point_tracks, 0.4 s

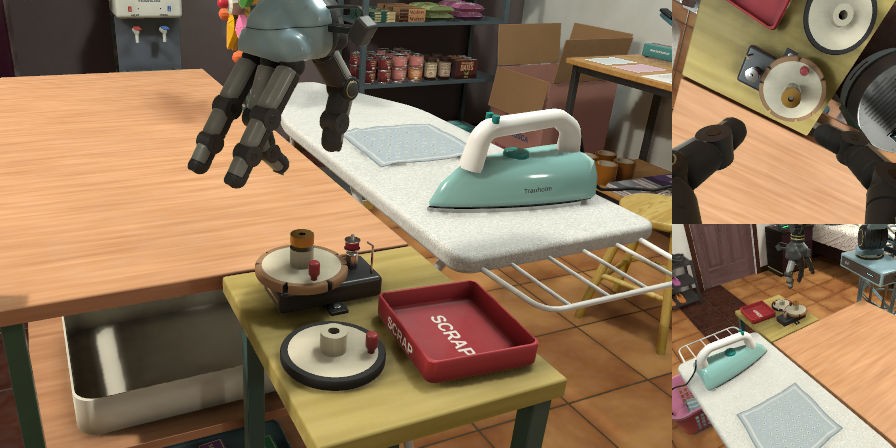R -37 -91 761, 4 89 45, -68 36 -64, 61, tips 0 -46 176, 30 123 159, 0 38 178, -30 123 159. Camera 432, 4 -91 -41
0: (295.7, 38.2, 0.707)
1: (326.9, 134.8, 0.787)
2: (276.7, 154.5, 0.735)
3: (0.000, -0.046, 0.176)
4: (0.030, 0.123, 0.159)
5: (0.000, 0.038, 0.178)
6: (-0.030, 0.123, 0.159)

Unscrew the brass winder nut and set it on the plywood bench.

0: (303.9, 39.7, 0.713)
1: (327.1, 140.3, 0.788)
2: (274.8, 153.5, 0.735)
3: (0.000, -0.044, 0.176)
4: (0.030, 0.125, 0.157)
5: (0.000, 0.040, 0.178)
6: (-0.030, 0.125, 0.157)
